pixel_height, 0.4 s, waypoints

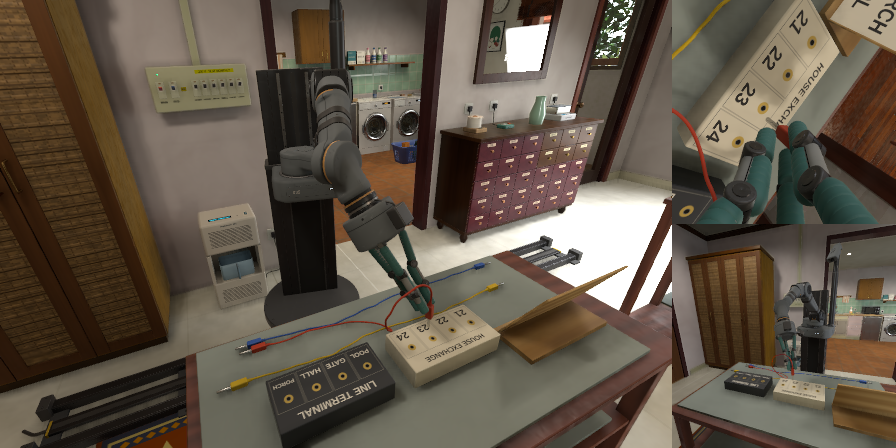R 140 394 461, 49 80 -34, 84 -34 41, 14. Base. Camera 521, -2 44 90, 100 4 0

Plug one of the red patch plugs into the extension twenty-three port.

R425308114496496502486 B500500500
